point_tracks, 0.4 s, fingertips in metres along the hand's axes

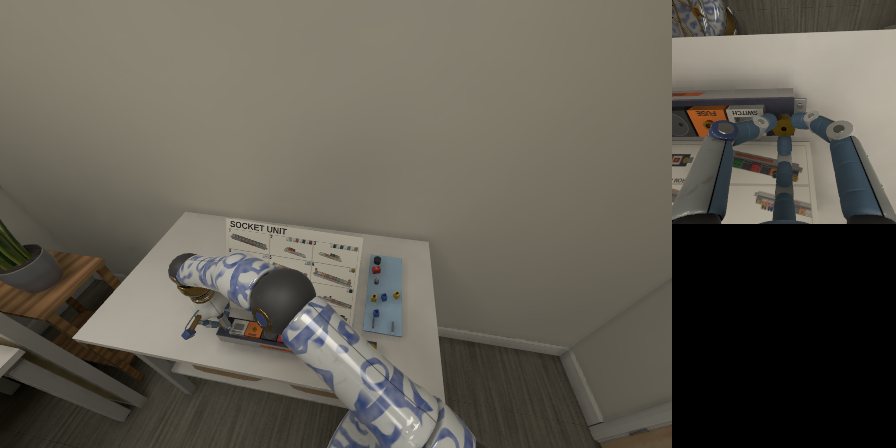R -331 284 780, 2 72 69, -75 -45 49, 20, tips 0 -18 146, 16 8 146, -15 10 146. Base. Camera 812, 0 -73 -69
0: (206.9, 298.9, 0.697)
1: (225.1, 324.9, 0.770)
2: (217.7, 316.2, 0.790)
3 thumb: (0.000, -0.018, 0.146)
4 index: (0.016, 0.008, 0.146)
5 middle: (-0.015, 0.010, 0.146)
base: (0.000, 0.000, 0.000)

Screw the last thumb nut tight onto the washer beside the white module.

0: (207.1, 298.1, 0.698)
1: (219.8, 324.5, 0.770)
2: (223.2, 316.3, 0.789)
3 thumb: (0.000, -0.007, 0.141)
4 index: (-0.001, 0.002, 0.138)
5 middle: (0.000, 0.000, 0.138)
